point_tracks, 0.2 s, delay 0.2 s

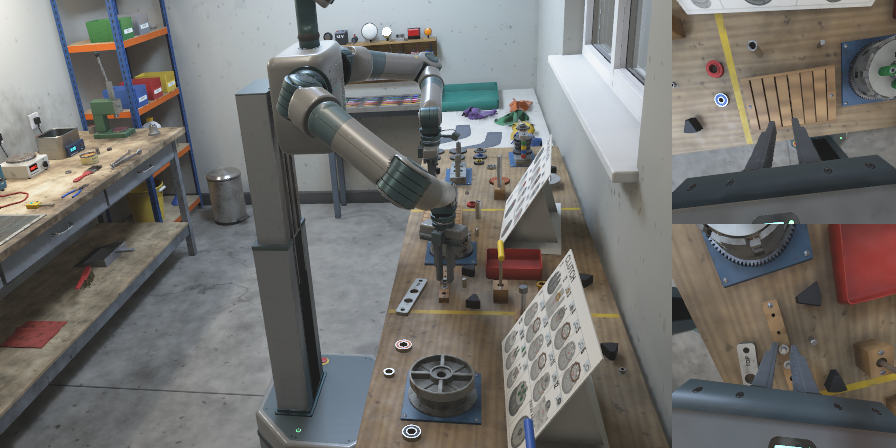R 317 153 1881, 9 91 40, 81 17 -57, 23. L 338 -120 2263, 10 91 40, -19 41 -89, 29. Base. Camera 953, -10 -91 -40
0: (443.0, 238.5, 1.833)
1: (437.5, 274.2, 1.893)
2: (450.8, 277.3, 1.869)
10: (430.5, 156.1, 2.215)
11: (431.4, 191.4, 2.241)
12: (432.2, 186.2, 2.285)
base: (0.000, 0.000, 0.000)

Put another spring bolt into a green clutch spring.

0: (442.9, 237.9, 1.832)
1: (440.9, 274.4, 1.886)
2: (447.1, 275.9, 1.875)
10: (430.5, 156.1, 2.216)
11: (431.4, 191.4, 2.241)
12: (432.2, 186.3, 2.285)
